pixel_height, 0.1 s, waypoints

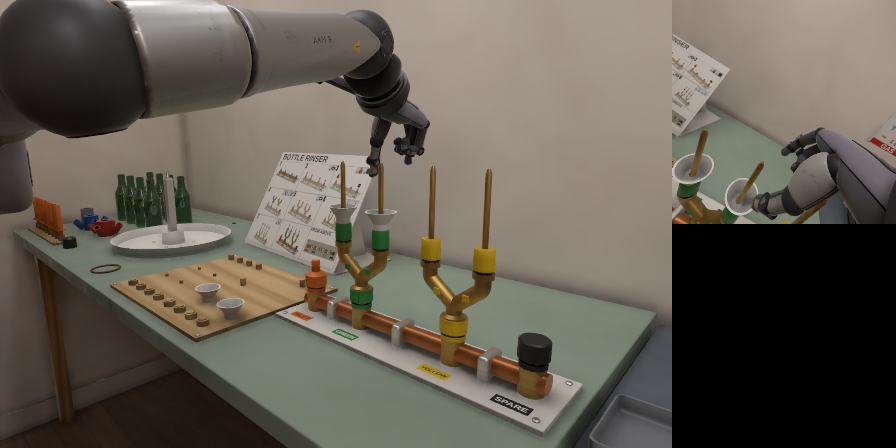R 81 47 657, -9 91 40, 79 -18 59, 39, tips 13 4 105, 13 74 106, 5 37 62, -8 34 56. Base. Camera 318, 0 20 98, 100 1 0

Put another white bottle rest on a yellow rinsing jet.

R335151286498485500499t500500500i500500500m500500500r500500500 B500501500
